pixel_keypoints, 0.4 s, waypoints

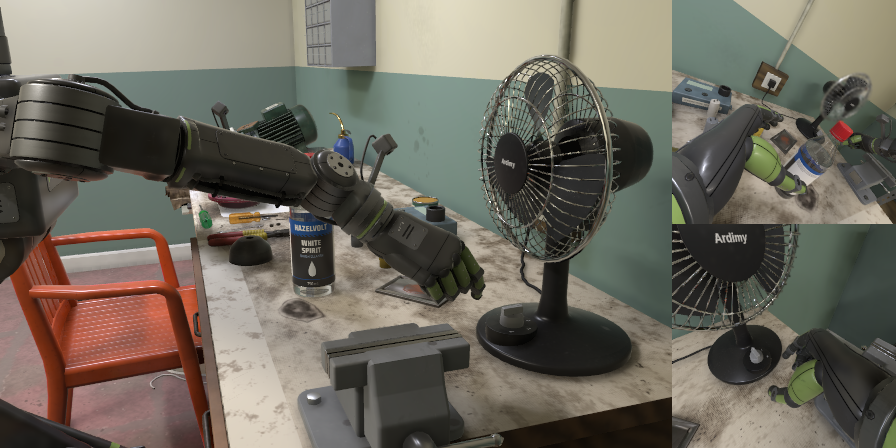R 155 82 788, 43 67 61, 74 13 -66, 32, tips 15 14 124, 15 79 125, 6 43 74, -10 40 66, -21 39 60. L -85 -82 1117, 37 55 -75, -93 23 -29, 96, tips 15 12 123, 21 -106 124, 4 -106 125, -12 -107 121, -28 -103 103. Camera 409, -3 -96 -28

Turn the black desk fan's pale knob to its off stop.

done
